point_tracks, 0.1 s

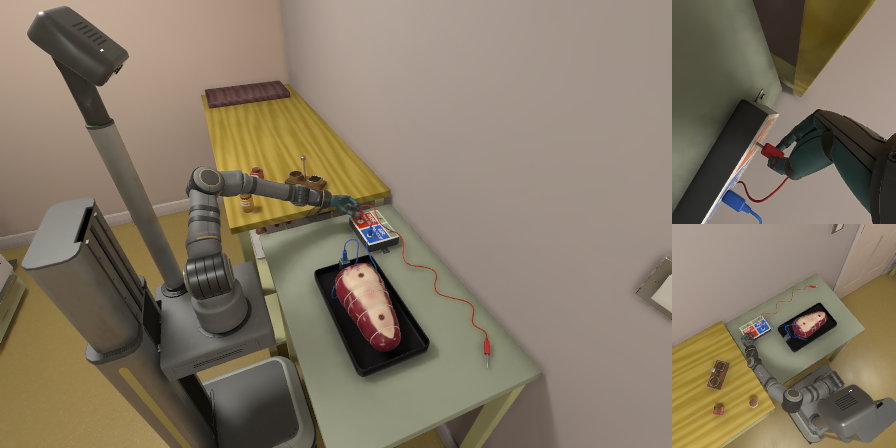R 82 -37 1166, 80 57 -20, 54 -53 66, 3, tips 13 27 104, 13 48 105, 5 38 53. Base. Camera 772, -2 -78 -63
0: (331.3, 193.5, 1.190)
1: (356.8, 214.1, 1.159)
2: (360.1, 210.7, 1.174)
3: (0.013, 0.027, 0.104)
4: (0.013, 0.048, 0.105)
5: (0.005, 0.038, 0.053)
base: (0.000, 0.000, 0.000)

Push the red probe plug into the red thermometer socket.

0: (331.3, 194.0, 1.191)
1: (357.1, 214.3, 1.161)
2: (359.9, 211.4, 1.174)
3: (0.015, 0.040, 0.100)
4: (0.015, 0.035, 0.100)
